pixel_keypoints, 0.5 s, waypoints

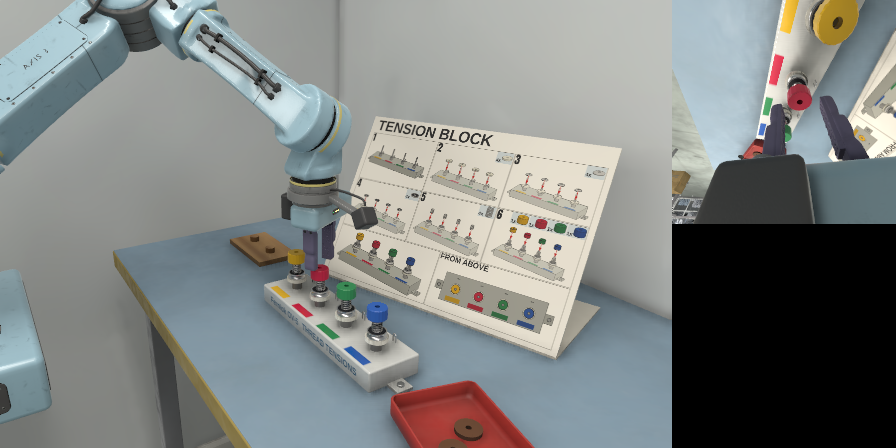R -32 51 795, -1 94 34, 49 -29 82, 36. Camera 427, 0 -94 -34

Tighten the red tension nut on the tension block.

R442358434443511407445476464
